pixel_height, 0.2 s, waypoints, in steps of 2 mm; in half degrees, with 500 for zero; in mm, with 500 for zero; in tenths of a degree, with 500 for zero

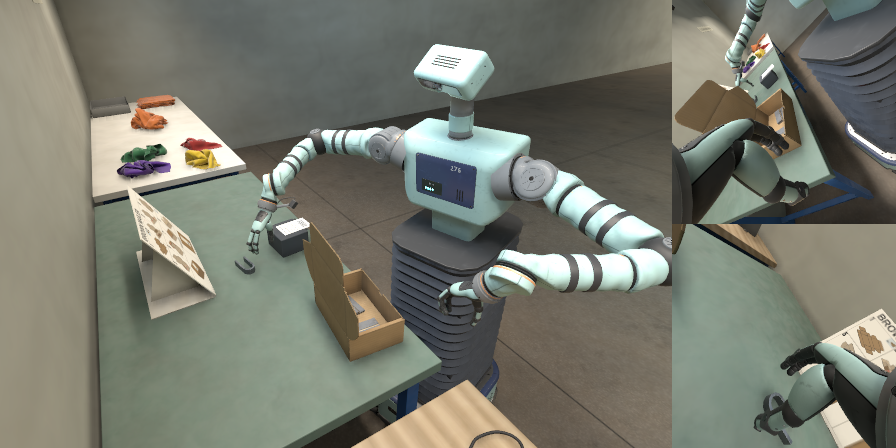R -264 691 1080, 1 100 0, -56 0 -83, 64, tips 12 1 104, 18 78 106, 4 78 105. L 255 628 661, 0 100 0, 71 0 -70, 49, tips 13 -9 104, 17 -70 105, 3 -70 105. Base. Camera 1576, -2 50 87, 100 4 0

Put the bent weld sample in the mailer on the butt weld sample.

R251245437501519500501t500499499i500500500m500501500 L459314474500500500501t500500500i500500500m500499500 B500500499
